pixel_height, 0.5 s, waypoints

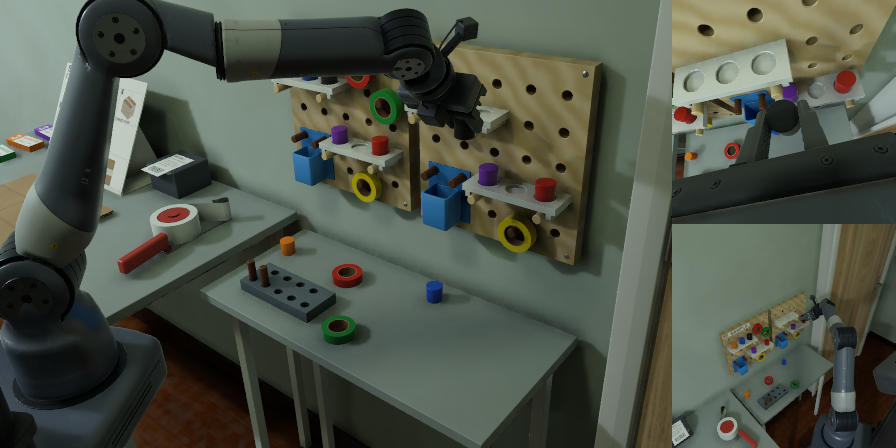R 166 378 976, 44 70 56, 79 0 -62, 31. Camera 793, -4 48 87, 100 8 0

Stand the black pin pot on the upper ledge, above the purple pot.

R480091437499508499469
